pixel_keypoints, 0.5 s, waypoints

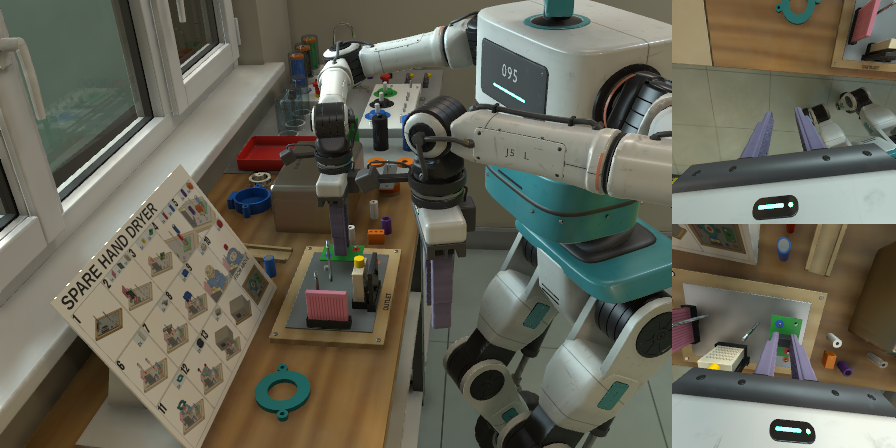R 11 41 1340, 8 87 49, 18 -50 85, 21. L 137 112 925, 8 87 49, -4 -49 87, 40. Base. Camera 764, -8 -86 -50

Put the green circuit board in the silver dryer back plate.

R501458505504545508507533502 L600508501596603501604643501 B500500500
